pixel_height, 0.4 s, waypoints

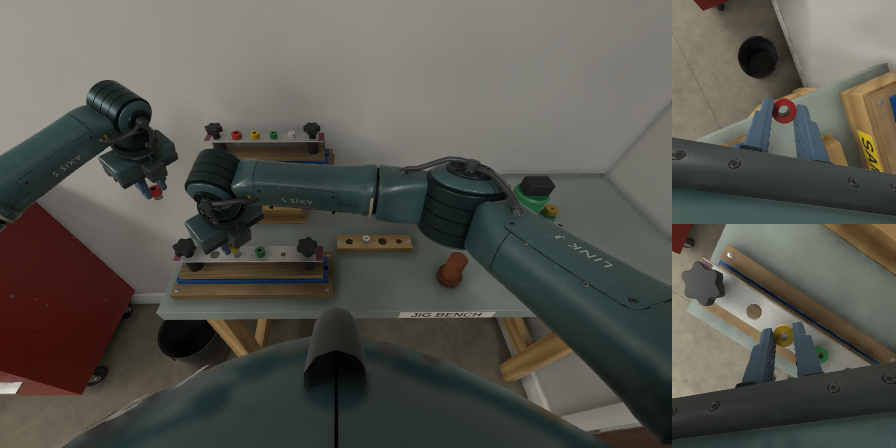R -199 432 328, -22 95 22, 70 0 71, 20. L -385 396 447, -30 93 20, 56 1 83, 23. Base. Head 0 49. Camera 555, 0 75 66, 100 0 0

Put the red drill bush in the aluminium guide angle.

R233244121500500500480 L153187159500500500477 B500500500 E501500
